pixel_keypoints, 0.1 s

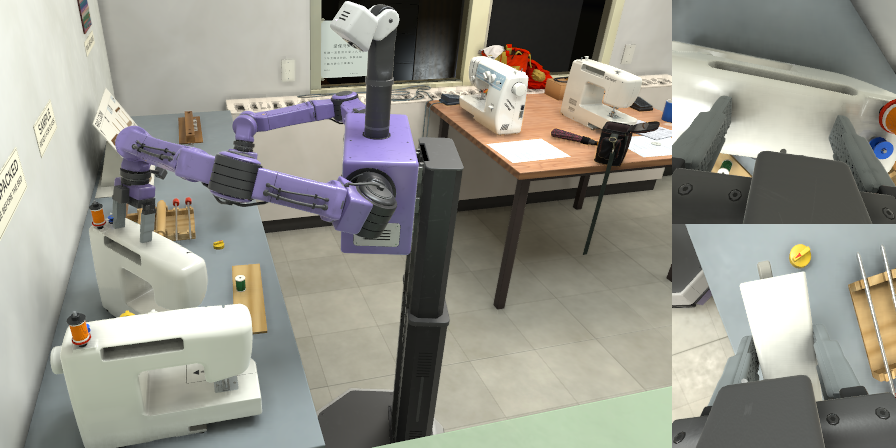R -324 -120 1866, -15 99 8, -97 -13 -19, 52. L -493 14 1363, -17 93 32, -80 -32 50, 94. Base. Camera 973, 2 -87 -49

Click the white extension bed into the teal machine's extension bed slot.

R408376484412432471393428478 L300437500 B500500500
